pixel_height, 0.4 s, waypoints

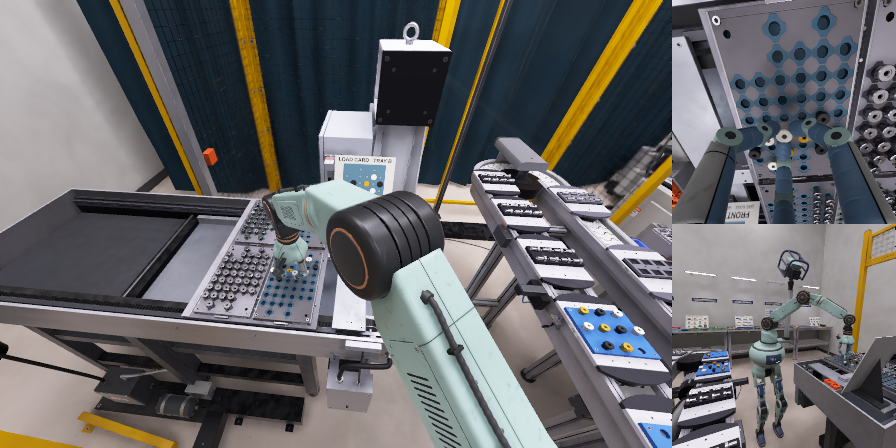R -124 599 455, 0 100 0, -75 0 66, 13, tips 0 -14 146, 13 7 146, -13 7 146. Base. Camera 626, 0 66 75, 100 0 0

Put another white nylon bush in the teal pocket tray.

R294276006500500500487t500512494i484491490m516492491 B500500500
